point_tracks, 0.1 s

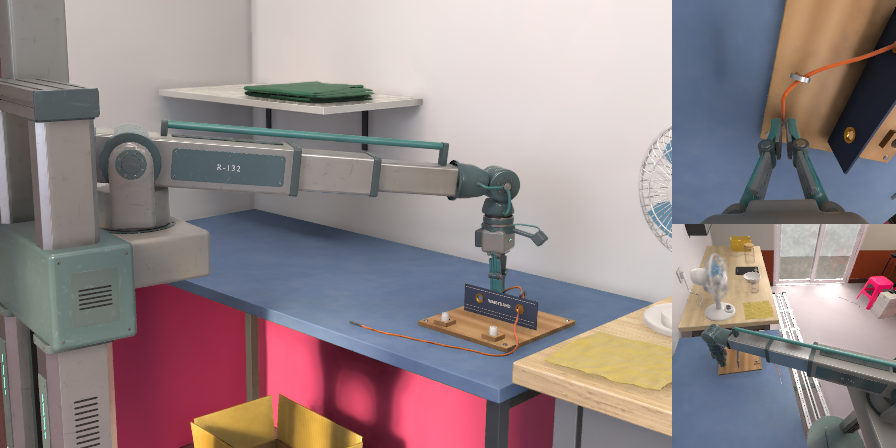R 345 138 2019, 2 98 20, -50 19 -84, 5. Base. Camera 622, 0 -98 -22
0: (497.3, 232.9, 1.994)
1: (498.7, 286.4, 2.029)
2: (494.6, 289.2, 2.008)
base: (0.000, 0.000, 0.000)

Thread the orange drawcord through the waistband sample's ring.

0: (490.6, 231.7, 2.003)
1: (491.4, 285.0, 2.037)
2: (489.9, 287.5, 2.019)
